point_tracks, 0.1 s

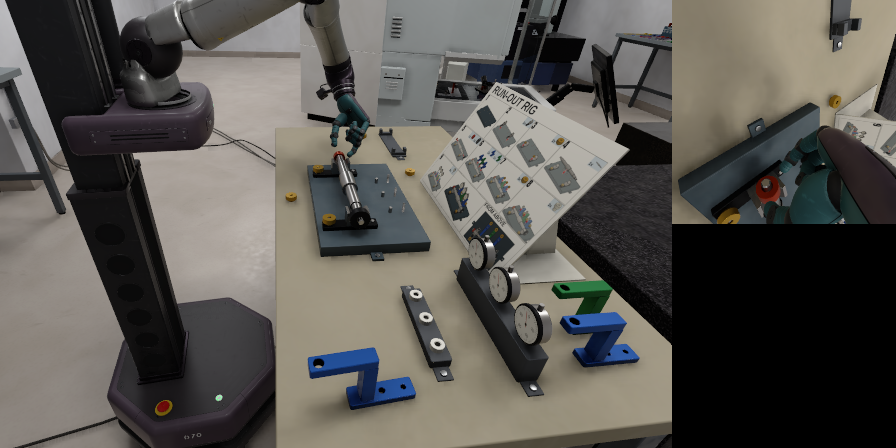R 18 -204 1026, -32 88 -34, 79 45 42, 22, tips 16 21 124, 16 73 125, 7 43 73, -10 40 64, -21 39 59. Base. Camera 1331, 4 -84 -55
0: (355.2, 111.4, 1.067)
1: (335.7, 142.4, 1.017)
2: (347.9, 150.7, 1.035)
3: (0.016, 0.021, 0.124)
4: (0.016, 0.073, 0.125)
5: (0.007, 0.043, 0.073)
6: (-0.010, 0.040, 0.064)
7: (-0.021, 0.039, 0.059)
base: (0.000, 0.000, 0.000)

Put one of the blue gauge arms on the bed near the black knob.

0: (356.0, 109.4, 1.070)
1: (336.5, 140.2, 1.020)
2: (348.9, 148.6, 1.037)
3: (0.016, 0.022, 0.124)
4: (0.016, 0.072, 0.125)
6: (-0.010, 0.040, 0.065)
